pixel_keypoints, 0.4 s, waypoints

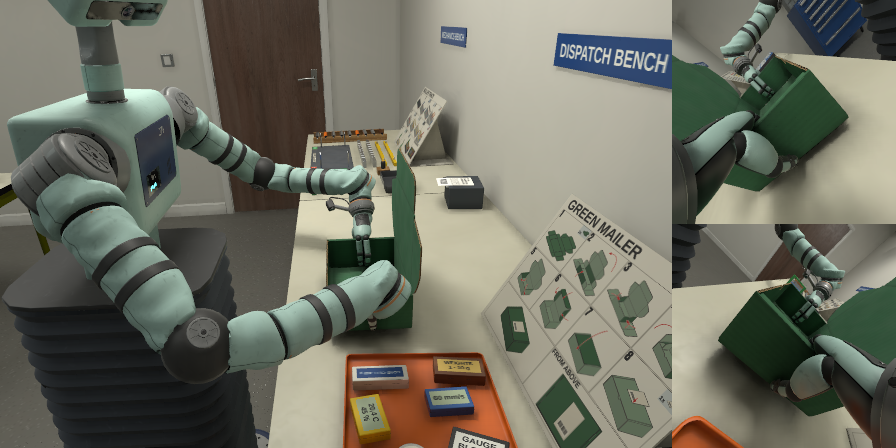R 71 193 898, 4 82 56, 5 -57 82, 6, tips 11 32 104, 17 49 105, 4 51 104. L 65 90 1131, 6 96 26, -9 -25 96, 6, tips 12 -32 104, 18 -49 105, 3 -52 104. Base. Camera 585, -5 -91 -41

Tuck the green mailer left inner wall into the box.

R533571505533647506533635501t501508498i500493498m500498499 L521481503523549500525553506t501491497i500506498m500501500 B507489500
